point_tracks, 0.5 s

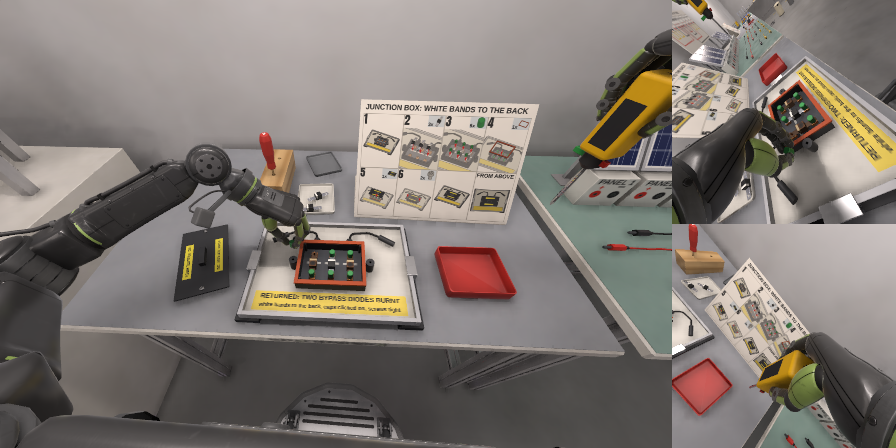R 404 -146 329, 0 67 75, -28 -72 64, 36, tips 16 20 124, 22 71 126, 4 72 125, -13 67 121, -28 67 109. L -100 38 532, 5 66 75, -100 0 7, 4, tips 15 -37 124, 24 -56 125, 6 -55 125, -10 -42 56, -22 -42 51. Base. Head 4 48. Camera 480, 0 -66 -75
0: (737.9, -2.5, 0.239)
1: (651.1, 126.1, 0.311)
2: (607.8, 108.5, 0.347)
3: (0.016, 0.020, 0.124)
4: (0.022, 0.071, 0.126)
5: (0.004, 0.072, 0.125)
6: (-0.013, 0.067, 0.121)
7: (-0.028, 0.067, 0.109)
10: (277.6, 200.7, 0.441)
11: (284.7, 239.8, 0.533)
12: (295.3, 239.9, 0.531)
13: (0.015, -0.037, 0.124)
14: (0.024, -0.056, 0.125)
15: (0.006, -0.055, 0.125)
16: (-0.010, -0.042, 0.056)
17: (-0.022, -0.042, 0.051)
base: (0.000, 0.000, 0.000)
head: (0.065, 0.844)

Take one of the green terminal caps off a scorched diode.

0: (739.0, -4.1, 0.239)
1: (645.3, 122.7, 0.315)
2: (613.5, 109.9, 0.341)
3: (0.017, 0.054, 0.113)
4: (0.021, 0.052, 0.120)
5: (0.004, 0.061, 0.122)
6: (-0.012, 0.063, 0.120)
10: (260.2, 209.3, 0.464)
11: (271.2, 245.4, 0.555)
12: (279.7, 245.5, 0.553)
13: (0.015, -0.047, 0.121)
14: (0.022, -0.050, 0.123)
15: (0.006, -0.051, 0.123)
17: (-0.021, -0.041, 0.051)
head: (0.068, 0.843)
